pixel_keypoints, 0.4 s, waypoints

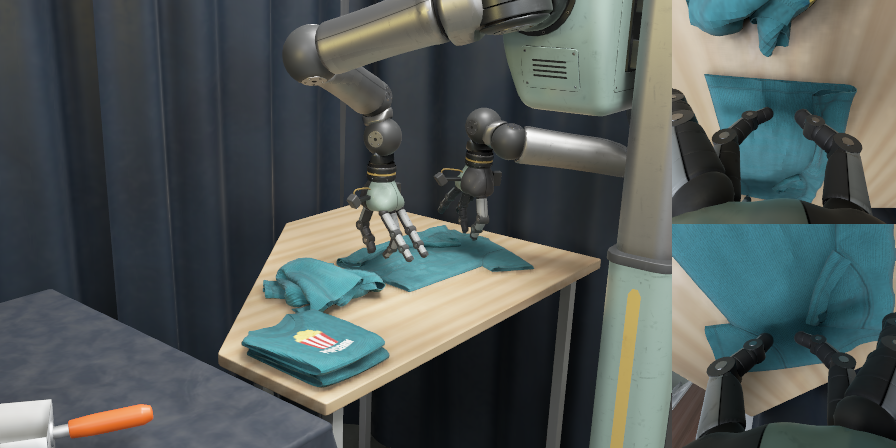R 297 11 1858, -7 94 34, -32 -34 89, 24, tips 0 -22 145, 23 102 129, 0 20 147, -23 102 129. L 89 50 1731, -1 96 28, -68 -21 70, 24, tips 0 22 145, 23 -103 129, 0 -20 147, -23 -101 130. Base. Camera 1353, 1 -96 -29

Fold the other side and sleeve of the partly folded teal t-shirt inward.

R648411488647495486640488484t500500500i500500500m500500500r500500500 L556431481544513483563521480t500500500i500501500m500500500r500499499 B500500500
